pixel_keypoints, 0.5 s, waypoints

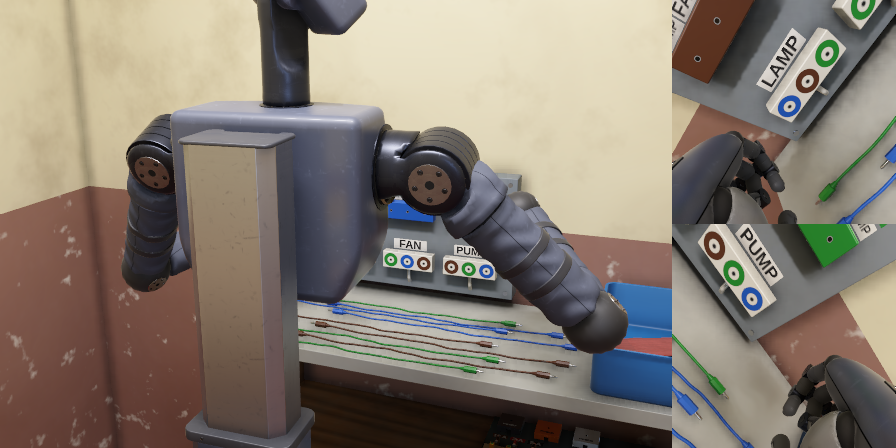R 400 128 1528, 26 93 25, 24 -31 92, 8, tips 17 30 107, 18 63 108, 6 44 74, -10 40 66, -21 39 59. L -99 84 1749, -21 88 43, -49 29 -82, 8, tips 17 -30 106, 18 -64 108, 6 -43 75, -10 -40 66, -21 -39 60. Base. Camera 673, -2 -96 -28

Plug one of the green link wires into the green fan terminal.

R718563510719650511720640514t500500500i500500500m500500500r500500500l500500500 L465518537459592528466584532t500500500i499500500m500500500r500500500l500500500 B500500500
